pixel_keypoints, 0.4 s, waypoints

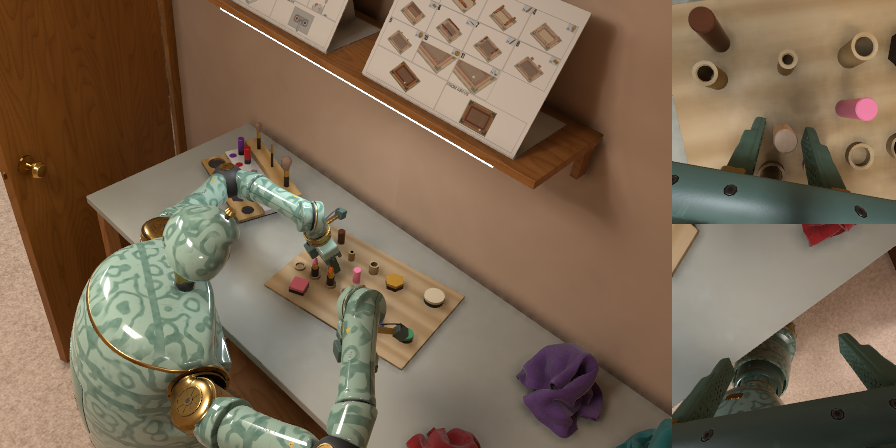R 36 311 1486, -5 75 66, 33 64 -69, 110. L -12 106 1959, 25 60 76, 50 60 -63, 39. Base. Camera 1413, 5 -75 -66

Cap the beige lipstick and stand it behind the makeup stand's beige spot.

R521670500506690500528764500 L483519501496561507492554494 B500500500
